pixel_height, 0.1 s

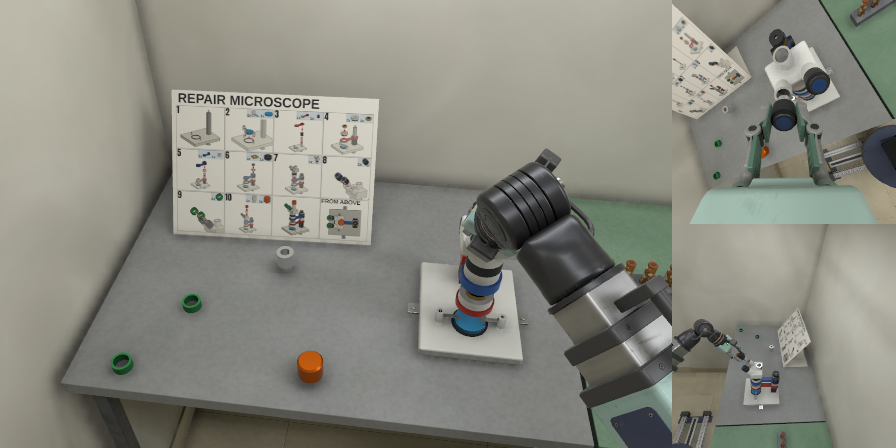R 212 578 613, 8 77 63, 81 32 -49, 30. Base. Camera 891, 0 67 74, 100 -1 0

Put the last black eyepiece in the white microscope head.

R483235307501500500470
